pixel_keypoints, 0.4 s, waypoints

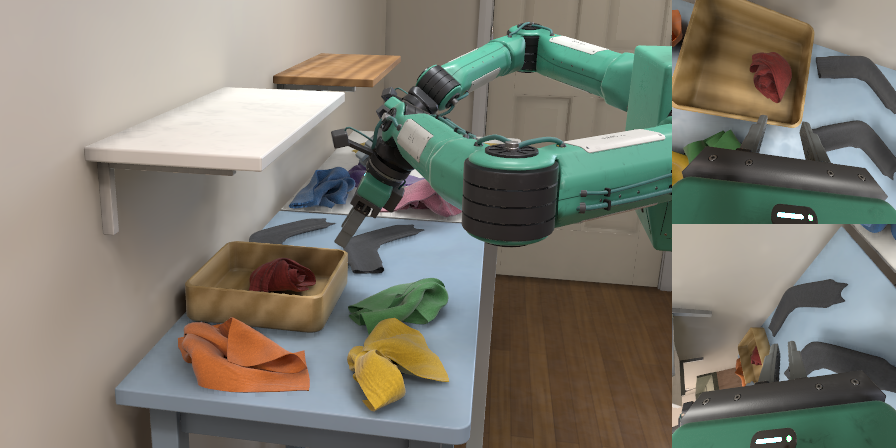R 57 -133 1605, -72 68 -12, 33 49 81, 13. L 17 12 1333, -47 75 47, 20 -42 88, 49. Base. Camera 1328, 1 -95 -31

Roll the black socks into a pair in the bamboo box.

R561350486522420510530426510 L545426500 B500500500
